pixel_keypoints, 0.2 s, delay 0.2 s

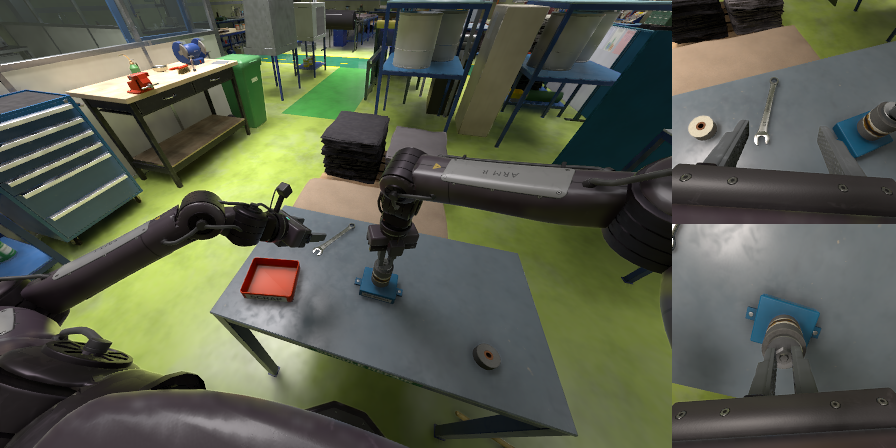R 133 98 602, 0 70 71, 100 -6 6, 16. L -70 13 614, 50 5 86, 75 48 -46, 76. Base. Camera 647, 0 -70 -72

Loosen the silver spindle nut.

R556507501543553499553551501 L442503501 B500500500
